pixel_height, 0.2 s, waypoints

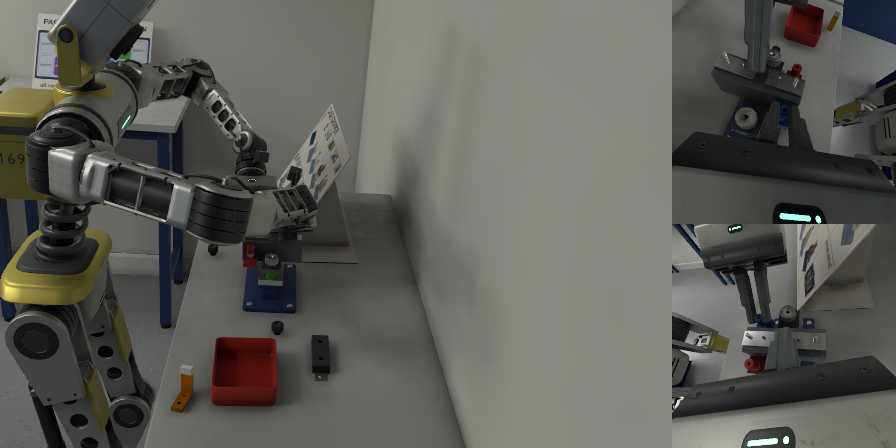R -67 680 1419, -21 63 75, 96 -1 28, 0. L -120 702 1464, 13 62 -77, -99 2 -16, 14. Base. Camera 821, 4 42 91, 100 -8 0

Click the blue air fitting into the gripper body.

R275235128497500501500 L252231111502500502486 B500500500
